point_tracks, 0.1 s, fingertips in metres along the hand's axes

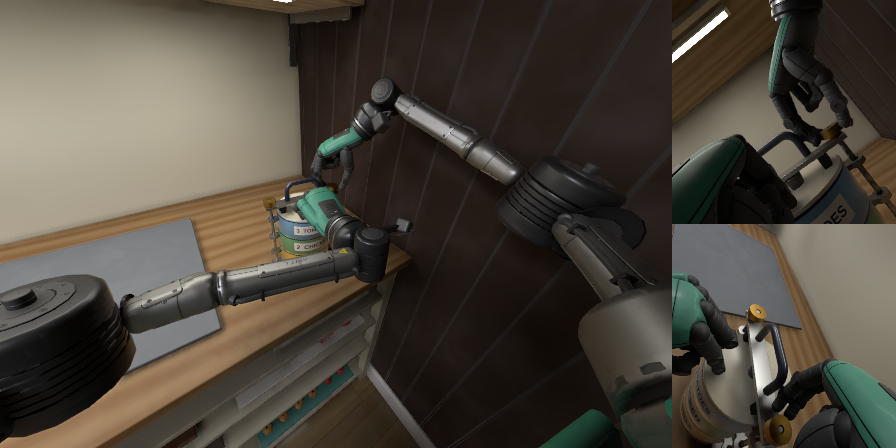R -9 -97 578, -5 80 59, -100 -9 3, 31, tips 15 24 125, 24 69 126, 7 70 126, -10 40 63, -21 39 56. L -50 -21 525, -40 19 90, 33 94 -6, 0, tips 22 -44 80, 17 -49 125, 6 -44 74, -10 -40 66, -23 -39 59. Base. Camera 461, 5 -81 -59
0: (334.0, 133.2, 0.507)
1: (341.7, 184.3, 0.577)
2: (321.3, 182.5, 0.579)
3 thumb: (0.015, 0.024, 0.125)
4 index: (0.024, 0.069, 0.126)
5 middle: (0.007, 0.070, 0.126)
6 ring: (-0.010, 0.040, 0.063)
7 little: (-0.021, 0.039, 0.056)
10: (334.1, 198.2, 0.418)
11: (314.2, 217.9, 0.525)
12: (311.3, 209.4, 0.526)
13 thumb: (0.022, -0.044, 0.080)
14 index: (0.017, -0.049, 0.125)
15 middle: (0.006, -0.044, 0.074)
16 ring: (-0.010, -0.040, 0.066)
17 little: (-0.023, -0.039, 0.059)
base: (0.000, 0.000, 0.000)

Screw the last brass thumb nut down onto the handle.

0: (334.0, 133.4, 0.508)
1: (341.4, 184.4, 0.578)
2: (321.7, 182.7, 0.580)
3 thumb: (0.015, 0.027, 0.125)
4 index: (0.024, 0.066, 0.126)
5 middle: (0.007, 0.067, 0.126)
6 ring: (-0.010, 0.040, 0.065)
7 little: (-0.021, 0.039, 0.059)
10: (333.9, 199.7, 0.421)
11: (314.2, 219.3, 0.528)
12: (311.4, 210.9, 0.529)
13 thumb: (0.022, -0.044, 0.081)
14 index: (0.018, -0.045, 0.124)
16 ring: (-0.010, -0.040, 0.067)
